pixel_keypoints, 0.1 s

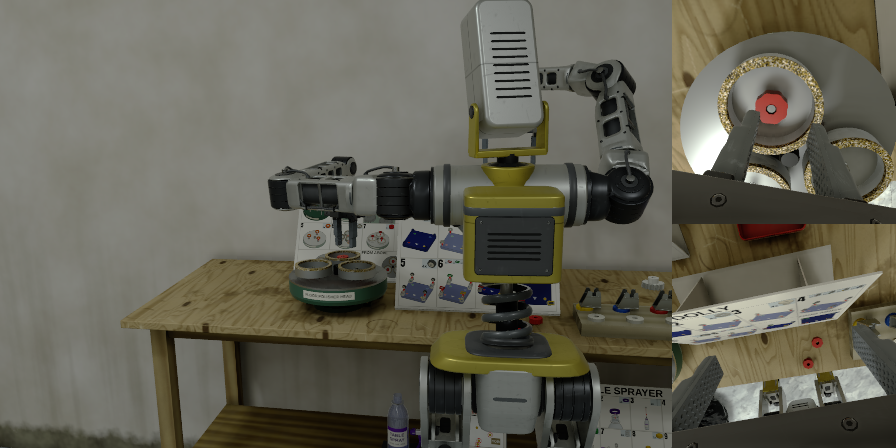R 455 -167 1708, 3 98 22, 99 1 -17, 110. L 27 50 1812, 4 98 21, 75 11 -65, 41. Base. Camera 594, -3 -98 -21

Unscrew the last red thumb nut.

R672335500 L504466506513532505497526506
